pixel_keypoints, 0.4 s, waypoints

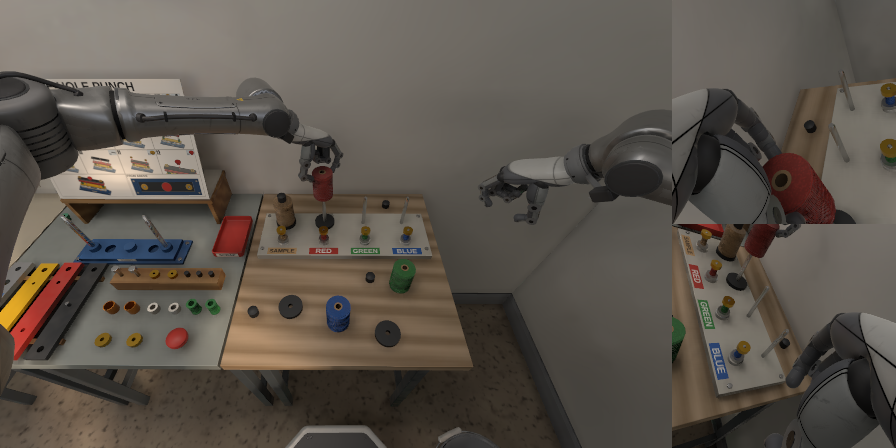R 348 -25 591, 0 67 74, -70 -53 48, 28, tips 15 20 123, 17 81 124, 7 47 80, -11 43 71. L -35 -124 718, 8 75 66, -82 43 -38, 30, tips 14 -19 125, 17 -83 125, 7 -48 68, -11 -47 60. Base. Head 0 48. Camera 648, 0 -67 -75

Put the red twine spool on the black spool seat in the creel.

R693411499677491496652472501t500500500i499500500m500500500r500500500 L480374529480442530491435522t500491498i501510497m500500500r500501500 B500500500
